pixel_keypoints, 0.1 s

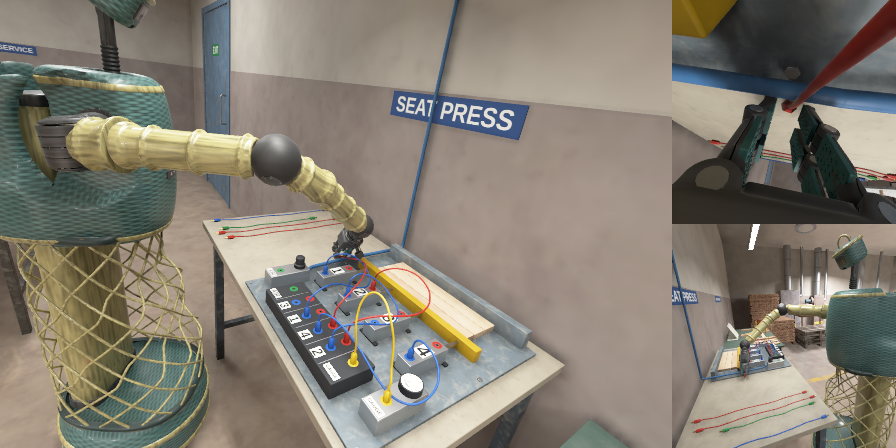R 17 110 1343, -31 45 83, -93 2 -36, 28. Base. Camera 649, 12 -92 -38

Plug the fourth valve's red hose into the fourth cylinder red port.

R513522501508539501498540501 B500500500
